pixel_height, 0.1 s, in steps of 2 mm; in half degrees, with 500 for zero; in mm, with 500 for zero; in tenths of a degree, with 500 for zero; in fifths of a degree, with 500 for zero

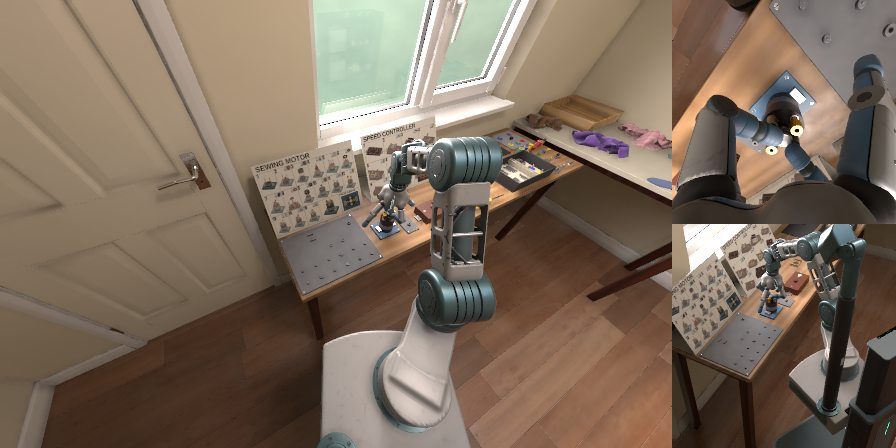R 211 670 606, -1 100 6, -46 -6 89, 10, tips 0 -14 128, 112 0 147, 0 15 128, -117 0 144. Base. Head -1 50. Camera 1498, 0 77 64, 100 0 0

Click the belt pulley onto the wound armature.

R387215412500500500490t500503497i496500503m500495495r503500502 B500500500
